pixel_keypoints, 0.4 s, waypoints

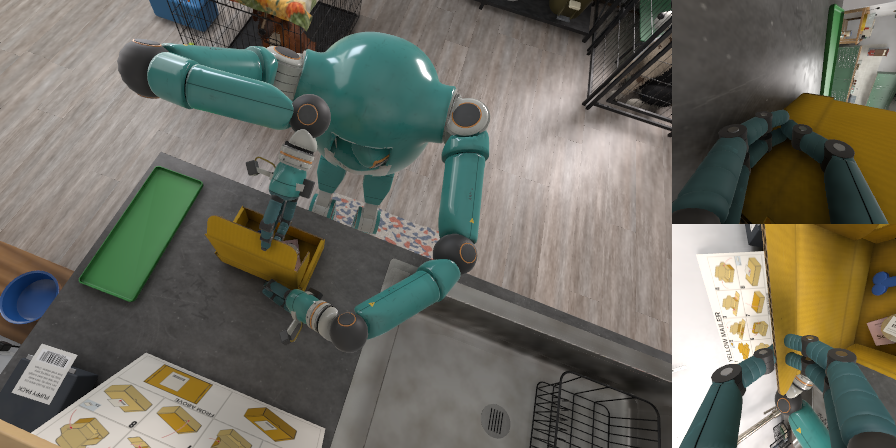R -125 31 630, -34 92 20, 15 -16 98, 0, tips 0 -8 145, 12 8 145, -12 8 146. L -151 146 782, -75 -24 62, -38 -62 -69, 0, tips 0 5 144, 12 -3 146, -12 -3 146. Base. Camera 829, 8 -39 -92

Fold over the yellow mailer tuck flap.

R460440612436522562438523560t500525485i500483491m500482491 L470624500t500498499i500501499m500502499 B500500500
